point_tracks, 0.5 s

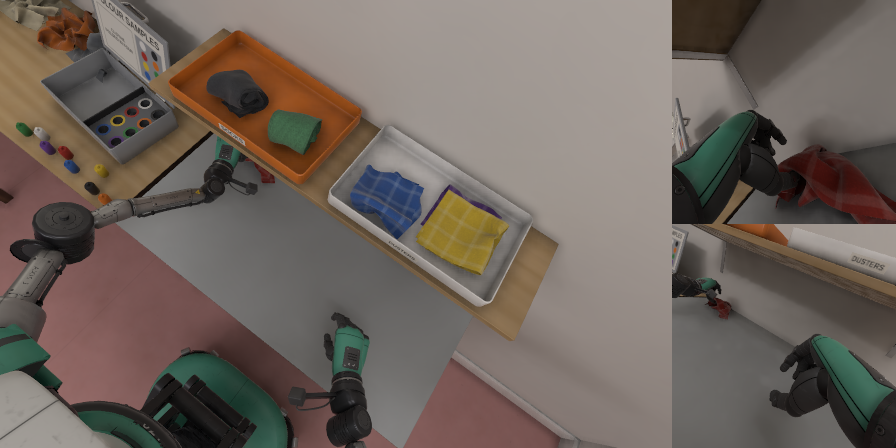R -10 236 814, -29 -8 95, 35 -94 3, 18, tips 15 24 124, 15 70 126, 6 43 74, -10 40 66, -21 39 59. L -263 -246 1080, 17 -34 92, -15 92 37, 26, tips 15 -18 125, 15 -76 125, 6 -43 74, -10 -40 66, -21 -39 60. Base. Camera 978, 11 -39 -91
0: (347.6, 349.2, 0.699)
1: (327.5, 335.1, 0.813)
2: (333.4, 319.4, 0.814)
3: (0.015, 0.024, 0.124)
4: (0.015, 0.070, 0.126)
5: (0.006, 0.043, 0.074)
6: (-0.010, 0.040, 0.066)
7: (-0.021, 0.039, 0.059)
10: (229.6, 147.0, 0.969)
11: (246.8, 148.7, 1.088)
12: (247.7, 133.3, 1.071)
13: (0.015, -0.018, 0.125)
14: (0.015, -0.076, 0.125)
15: (0.006, -0.043, 0.074)
16: (-0.010, -0.040, 0.066)
17: (-0.021, -0.039, 0.060)
base: (0.000, 0.000, 0.000)

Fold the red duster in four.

0: (347.4, 349.2, 0.699)
1: (327.4, 335.0, 0.813)
2: (333.3, 319.4, 0.814)
3: (0.015, 0.024, 0.125)
6: (-0.010, 0.041, 0.065)
10: (227.5, 143.8, 0.971)
11: (244.9, 145.6, 1.090)
12: (245.8, 130.6, 1.073)
13: (0.015, -0.021, 0.125)
14: (0.015, -0.074, 0.125)
